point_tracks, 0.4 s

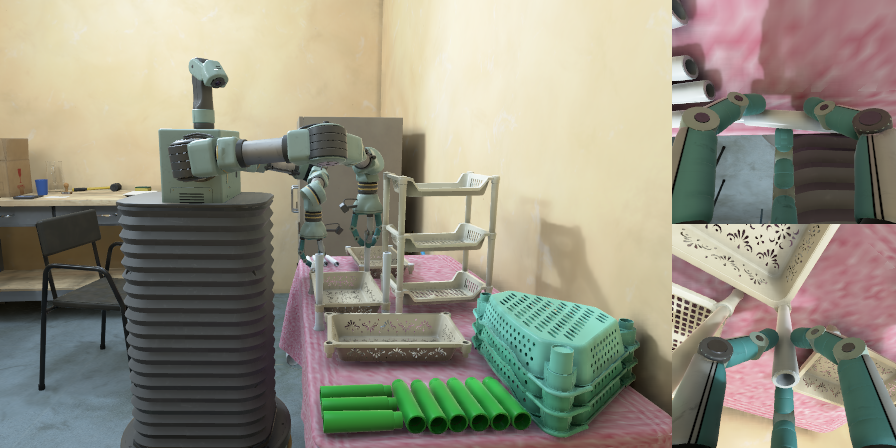R 95 55 1430, 1 98 20, -11 -20 97, 15, tips 0 -14 146, 13 8 146, -15 8 146. L -78 136 1650, 0 99 16, 57 13 -81, 31, tips 0 29 147, 27 -12 147, -11 -6 145. Base. Camera 459, 1 -98 -17
0: (366.7, 201.8, 1.406)
1: (367.5, 242.5, 1.413)
2: (365.5, 239.8, 1.447)
3: (0.000, -0.014, 0.146)
4: (0.013, 0.008, 0.146)
5: (-0.015, 0.008, 0.146)
10: (312.5, 228.1, 1.631)
11: (316.7, 263.5, 1.629)
12: (308.9, 260.6, 1.671)
13: (0.000, 0.029, 0.147)
14: (0.027, -0.012, 0.147)
15: (-0.011, -0.006, 0.145)
base: (0.000, 0.000, 0.000)

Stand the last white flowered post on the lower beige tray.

0: (366.7, 202.0, 1.406)
1: (368.1, 243.5, 1.403)
2: (364.9, 239.2, 1.457)
3: (0.000, -0.027, 0.145)
4: (0.024, 0.014, 0.146)
5: (-0.023, 0.013, 0.146)
10: (314.5, 212.6, 1.601)
11: (321.7, 246.9, 1.570)
12: (314.9, 248.5, 1.597)
13: (0.000, 0.028, 0.147)
14: (0.023, -0.015, 0.146)
15: (-0.002, 0.000, 0.139)
